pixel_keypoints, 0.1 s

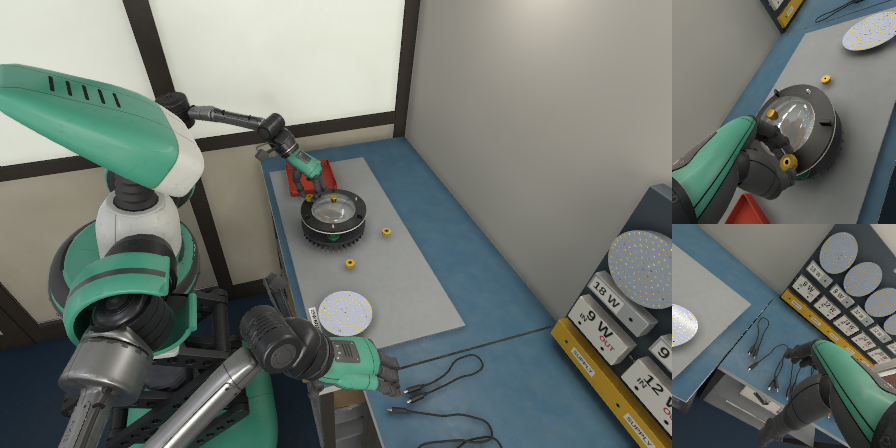R 23 246 607, 1 74 67, 96 -19 19, 96, tips 15 -12 123, 21 106 124, 4 106 125, -13 107 122, -28 104 102. L -80 -85 1145, 1 74 67, -94 -22 25, 17, tips 15 -32 124, 24 -63 125, 6 -64 125, -9 -40 58, -21 -40 53. Base. Camera 1605, -1 -74 -67

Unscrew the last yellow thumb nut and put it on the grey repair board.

R515670499478748499548718499t500500500 L470405498468457494476455504t504486496i498508498m499510496r500499498l500499498 B500500500
